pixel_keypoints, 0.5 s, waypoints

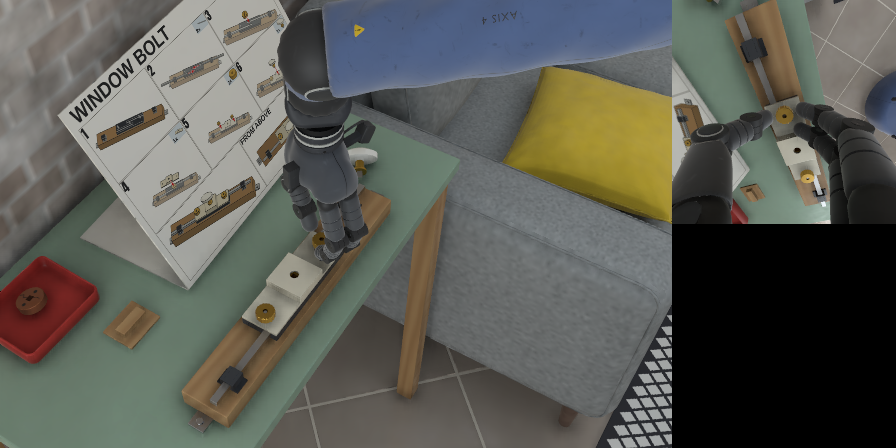R -21 10 1176, 0 64 77, 59 62 -51, 28, tips 0 -26 176, 15 24 177, -15 24 178. Base. Camera 992, 0 -64 -77

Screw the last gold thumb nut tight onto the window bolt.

R482421499467513487499509511t500500500i500500500m500500500 B500500500
